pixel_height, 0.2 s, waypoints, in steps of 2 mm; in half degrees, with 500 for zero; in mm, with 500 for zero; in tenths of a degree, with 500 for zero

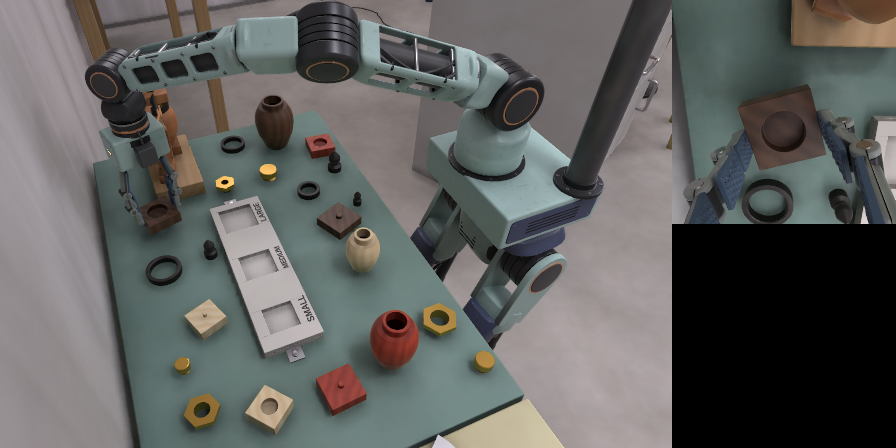R -357 702 762, 0 100 -1, 77 1 64, 65. Base. Camera 1673, 0 70 71, 100 0 0

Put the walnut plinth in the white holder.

R181203488501512499488 B500500500
